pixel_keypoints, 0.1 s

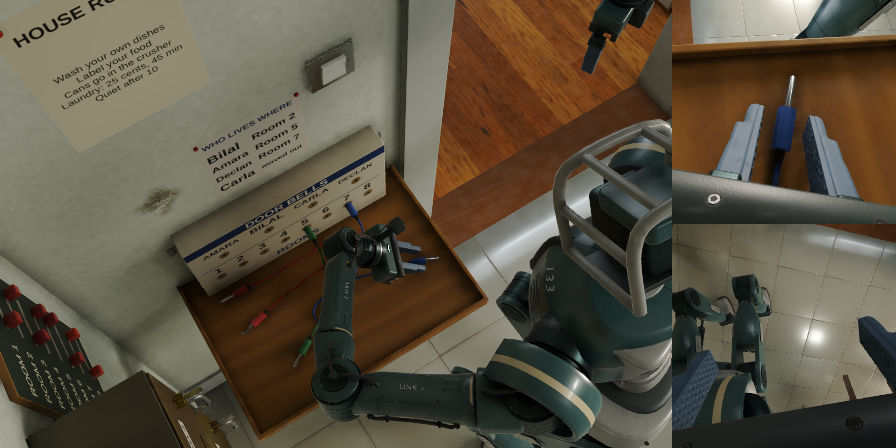R 454 -309 1298, 7 39 92, 57 -77 29, 110. L 167 74 1611, 74 15 65, 18 89 -41, 32. Base. Camera 1536, -7 -39 -92

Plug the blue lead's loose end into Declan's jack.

R786155500 L538542501581570501576536501 B500500500
